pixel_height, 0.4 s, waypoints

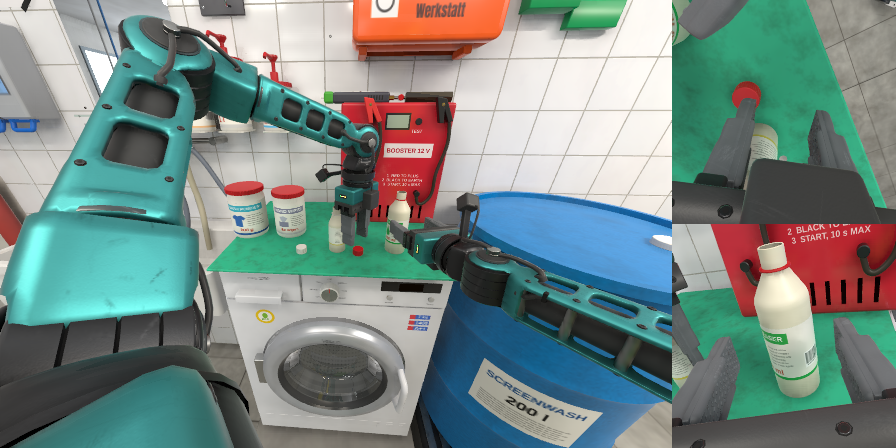R 170 226 449, -20 11 97, 98 0 20, 74. L 46 255 460, 0 100 -1, -65 0 -76, 44. Camera 338, 0 44 90, 100 0 0

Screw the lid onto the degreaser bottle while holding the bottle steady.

R411225113500500500500 L357235061501429501500
